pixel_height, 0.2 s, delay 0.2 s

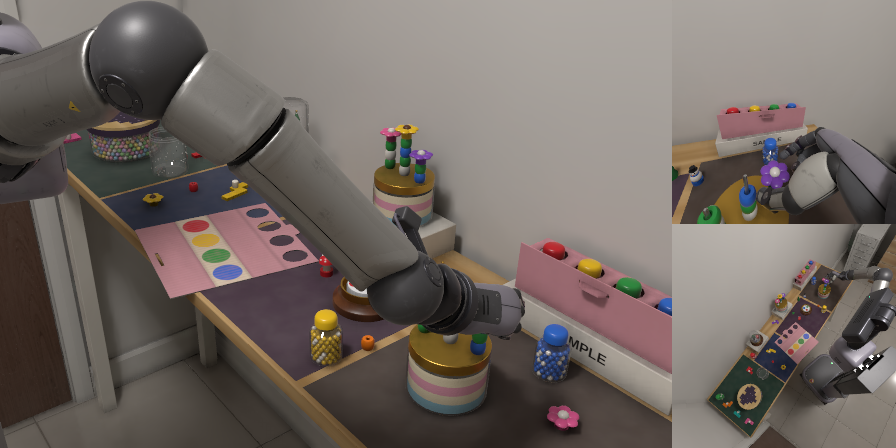R 170 475 674, 5 72 69, 100 0 -7, 29, tips 13 11 104, 12 68 105, 6 37 61, -8 34 55. Base. Camera 609, 0 47 88, 100 -1 0

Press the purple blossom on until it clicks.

R482303148500500500496t500504500i500496500m500499502r500500500
